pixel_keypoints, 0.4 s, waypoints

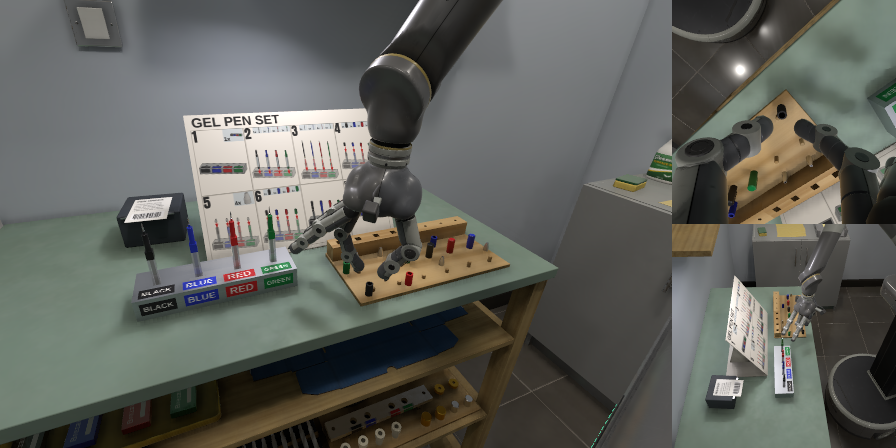R 59 66 563, -8 88 47, -93 -23 27, 22, tips 0 -24 176, 30 125 157, 0 21 178, -30 125 157. Camera 389, 3 -89 -46

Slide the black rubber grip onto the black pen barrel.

R543493535545590531519579533t500500500i500500500m500500500r500501501
